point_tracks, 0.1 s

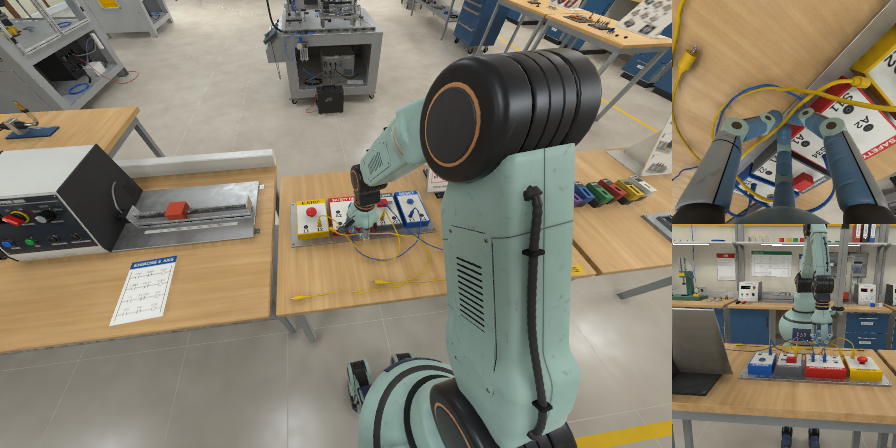R 80 30 753, 0 58 82, -27 -79 55, 8, tips 0 -11 147, 11 7 147, -11 6 147. Base. Camera 715, 0 -58 -81
0: (362.4, 209.8, 0.655)
1: (360.3, 235.5, 0.745)
2: (357.5, 228.7, 0.761)
3: (0.000, -0.011, 0.147)
4: (0.011, 0.007, 0.147)
5: (-0.011, 0.006, 0.147)
base: (0.000, 0.000, 0.000)

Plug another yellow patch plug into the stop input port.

0: (362.5, 209.8, 0.655)
1: (359.9, 234.5, 0.747)
2: (357.9, 229.7, 0.758)
3: (0.000, -0.005, 0.147)
4: (0.006, 0.003, 0.147)
5: (-0.006, 0.003, 0.147)
